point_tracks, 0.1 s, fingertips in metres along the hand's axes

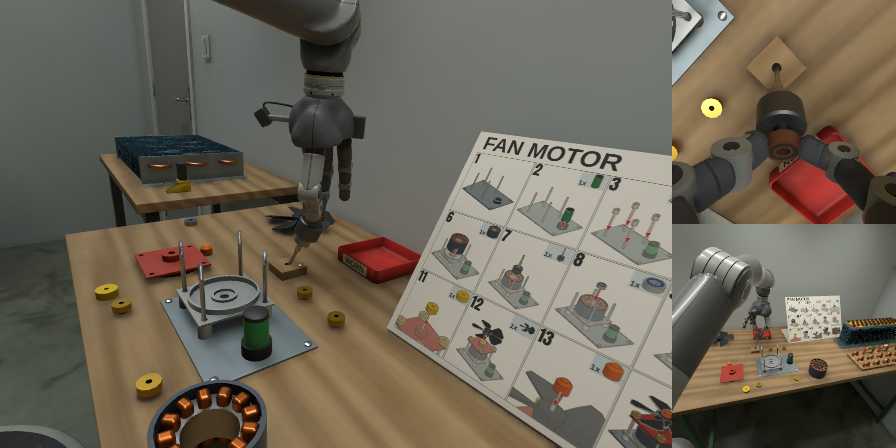R -31 -28 633, -7 91 42, 19 -40 90, 19, tips 0 -23 175, 30 95 177, 0 20 177, -30 95 176. Camera 1111, 5 -94 -33
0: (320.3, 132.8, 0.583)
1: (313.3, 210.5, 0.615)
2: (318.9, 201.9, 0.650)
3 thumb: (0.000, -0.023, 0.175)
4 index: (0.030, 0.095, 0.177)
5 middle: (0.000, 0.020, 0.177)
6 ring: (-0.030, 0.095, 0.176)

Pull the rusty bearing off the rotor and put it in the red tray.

0: (318.0, 133.7, 0.569)
1: (314.1, 208.3, 0.621)
2: (318.4, 201.4, 0.642)
3 thumb: (0.000, 0.013, 0.156)
4 index: (0.030, 0.094, 0.176)
5 middle: (0.000, -0.034, 0.138)
6 ring: (-0.030, 0.094, 0.176)
